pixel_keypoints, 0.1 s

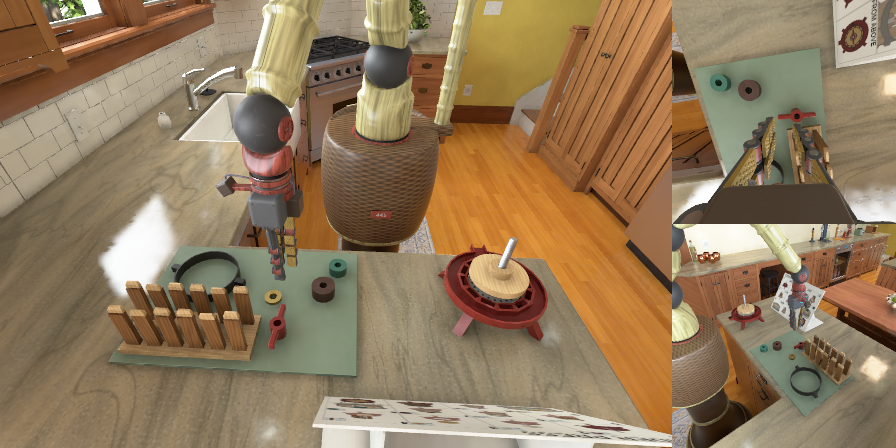R -103 77 653, 0 79 62, -16 61 -78, 28. Base. Camera 653, 1 -79 -62

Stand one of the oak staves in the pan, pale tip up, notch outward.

R407496506419556505413583504 B500500500
